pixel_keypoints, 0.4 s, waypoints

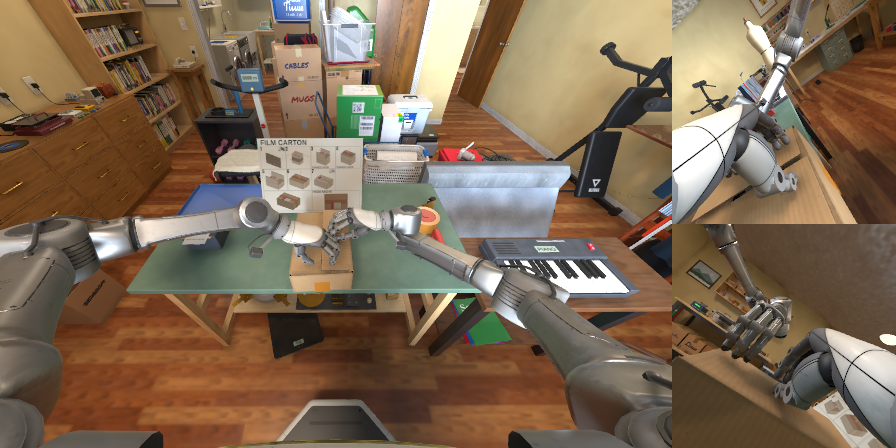R -2 37 713, -77 47 43, -64 -52 -57, 7, tips 17 40 133, 25 64 136, 6 63 135, -11 64 131. L -45 106 651, 23 68 70, -97 19 14, 45, tips 14 -22 133, 25 -83 136, 6 -84 136, -11 -85 131. Base. Head 0 46. Camera 1467, 0 -70 -72

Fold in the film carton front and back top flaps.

R529486511503518517495509506t497486503i500500500m500501501 L484516514472557506498555523t498512501i500500500m500500500r500501500 B500500500
